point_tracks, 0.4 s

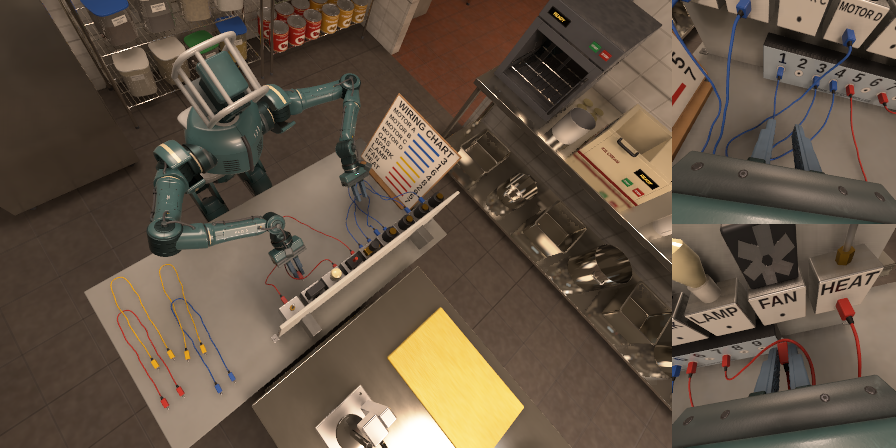R -129 168 1120, 33 82 46, -76 52 -39, 13. L 104 -113 1337, 33 83 46, -76 52 -38, 24. Base. Camera 1267, 19 -39 -90
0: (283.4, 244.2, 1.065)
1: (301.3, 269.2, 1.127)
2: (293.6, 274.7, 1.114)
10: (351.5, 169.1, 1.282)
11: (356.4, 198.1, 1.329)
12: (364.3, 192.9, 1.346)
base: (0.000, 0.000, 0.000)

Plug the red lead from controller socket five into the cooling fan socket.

0: (284.2, 246.0, 1.064)
1: (300.6, 271.9, 1.123)
2: (295.9, 275.3, 1.116)
10: (351.5, 169.1, 1.282)
11: (356.4, 198.1, 1.329)
12: (364.3, 192.9, 1.345)
